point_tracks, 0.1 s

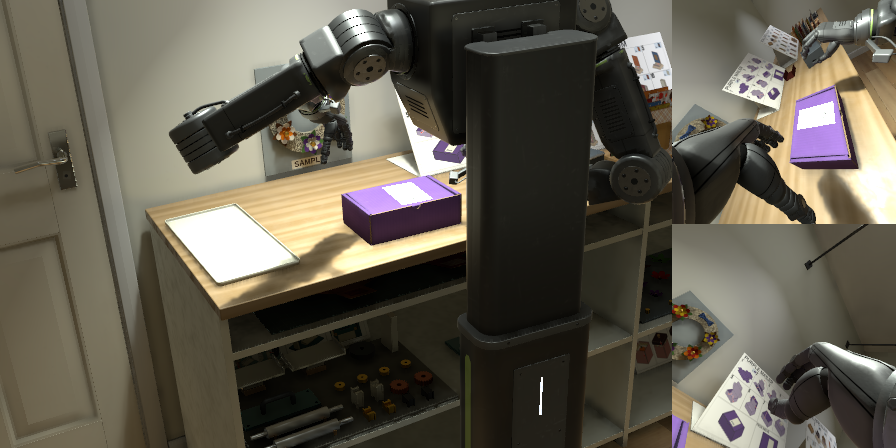R 288 -185 1817, -9 6 99, -12 -99 5, 19, tips 12 24 104, 17 55 105, 4 55 105, -11 56 102, -23 58 92. L 1 -153 1717, 6 92 40, -53 37 -76, 81, tips 12 10 103, 17 -88 104, 3 -88 105, -11 -89 102, -24 -87 86. Base. Camera 1597, -7 -92 -40
0: (475.3, 132.9, 1.698)
1: (462.6, 150.3, 1.816)
2: (460.4, 133.3, 1.818)
3: (0.012, 0.024, 0.104)
4: (0.017, 0.055, 0.105)
5: (0.004, 0.055, 0.105)
6: (-0.011, 0.056, 0.102)
7: (-0.023, 0.058, 0.092)
10: (332.0, 97.1, 1.670)
11: (322.9, 158.9, 1.679)
12: (347.8, 144.9, 1.756)
13: (0.012, 0.010, 0.103)
14: (0.017, -0.088, 0.104)
15: (0.003, -0.088, 0.105)
16: (-0.011, -0.089, 0.102)
17: (-0.024, -0.087, 0.086)
base: (0.000, 0.000, 0.000)

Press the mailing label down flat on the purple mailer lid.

0: (475.6, 132.8, 1.697)
1: (462.8, 150.3, 1.816)
2: (460.6, 133.3, 1.818)
5: (0.004, 0.056, 0.105)
10: (331.8, 97.3, 1.669)
11: (322.7, 159.1, 1.679)
12: (347.6, 145.1, 1.755)
13: (0.012, 0.010, 0.104)
14: (0.018, -0.088, 0.105)
15: (0.004, -0.088, 0.105)
17: (-0.024, -0.088, 0.086)
